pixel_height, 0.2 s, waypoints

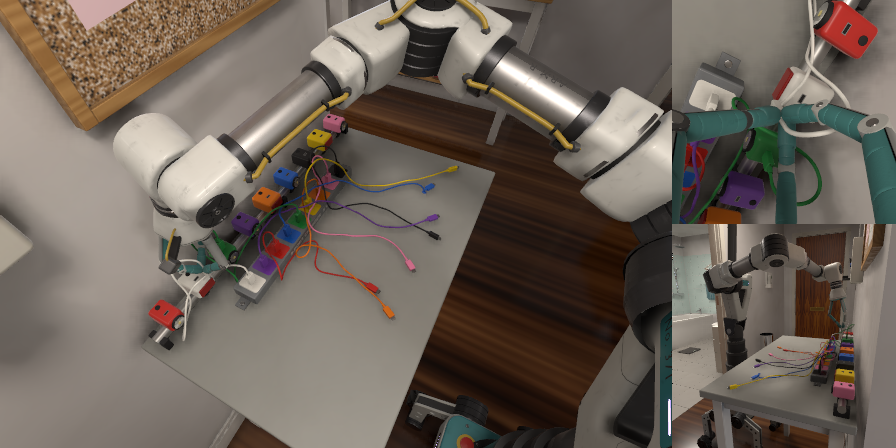R -266 559 351, -19 98 10, -86 -21 47, 0, tips 0 -9 197, 5 1 199, -1 3 198. Base. Camera 681, -3 79 62, 100 4 0

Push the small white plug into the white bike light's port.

R198262130498501501529t500518494i472486485m524483486 B500500500
